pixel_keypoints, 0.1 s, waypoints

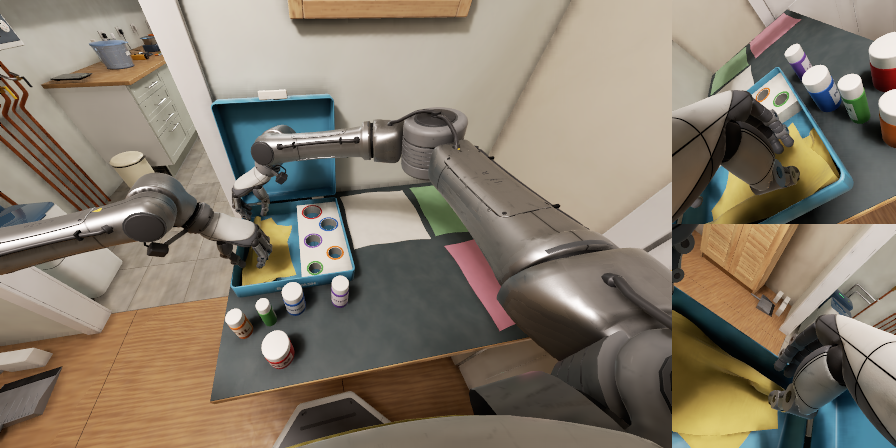R -241 -33 672, -1 69 72, -99 12 -12, 26, tips 15 29 134, 25 72 136, 7 72 136, -12 72 132. L -210 94 551, 0 69 72, -98 12 -12, 26, tips 15 -30 134, 25 -71 135, 7 -71 135, -12 -72 132. Base. Head -12 46. Camera 542, 0 -69 -72

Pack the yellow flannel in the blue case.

R407426483425476483412479485t500500500i500500500m500500500r500500500 L397500479402553482424548483t500501500i500500500m500500500r500500500 B500500500 E499500
